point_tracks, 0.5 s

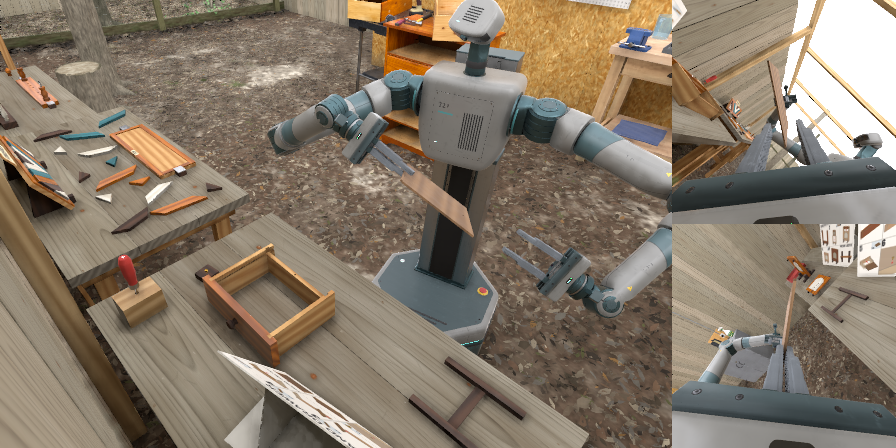R 178 -126 1066, 73 65 -20, -57 74 35, 5. L 447 47 1068, -83 -56 3, 52 -79 -32, 45. Base. Camera 911, 0 -79 -62
0: (370.4, 143.0, 1.090)
1: (409.5, 168.7, 1.062)
2: (403.4, 176.4, 1.070)
10: (554.6, 269.0, 1.065)
11: (522.5, 231.8, 1.058)
12: (505.6, 251.9, 1.079)
base: (0.000, 0.000, 0.000)

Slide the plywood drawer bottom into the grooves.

0: (368.9, 137.1, 1.092)
1: (407.9, 162.8, 1.066)
2: (402.9, 169.2, 1.073)
10: (516.7, 246.4, 1.069)
11: (486.6, 208.2, 1.058)
12: (469.4, 228.1, 1.079)
